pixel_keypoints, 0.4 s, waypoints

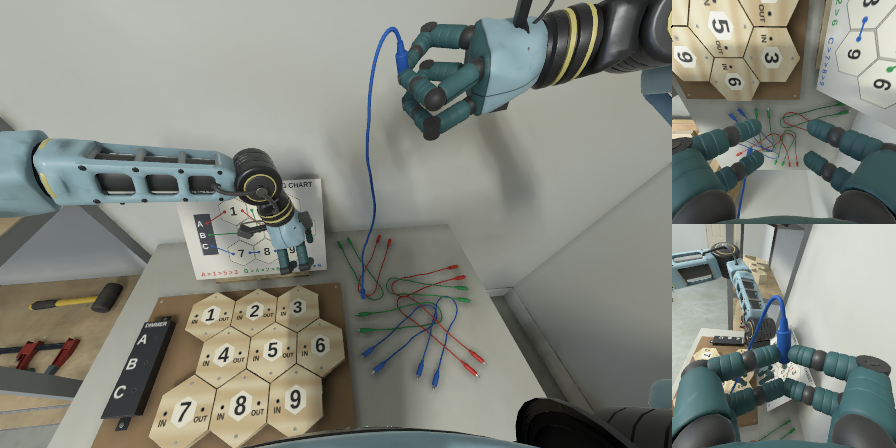R 66 -155 262, -93 5 36, 11 -90 41, 5, tips 19 -10 107, 19 11 108, -19 5 107, -19 -5 107. L -71 69 500, 22 64 74, -9 -74 66, 39, tips 19 28 112, 19 -28 112, -19 -28 112, -19 28 112. Base. Head -5 48. Camera 671, 0 -67 -74

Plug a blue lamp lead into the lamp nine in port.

R679254500555311504555294496t500506495i500490492m500491492r500509493 L446493500467527504467564495t500500500i500500500m500500500r500500500 B500500500
